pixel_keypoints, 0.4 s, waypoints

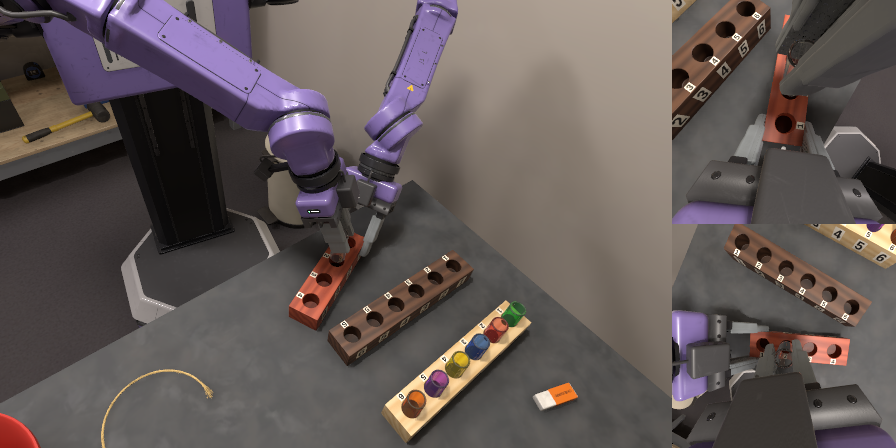R 8 21 694, 26 68 69, -21 73 -65, 24. L 25 30 780, -33 90 27, -89 -39 24, 50. Camera 637, 8 -65 -76

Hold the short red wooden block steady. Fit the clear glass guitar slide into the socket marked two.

R482443516505514509501539519 L537429500499514498528534502
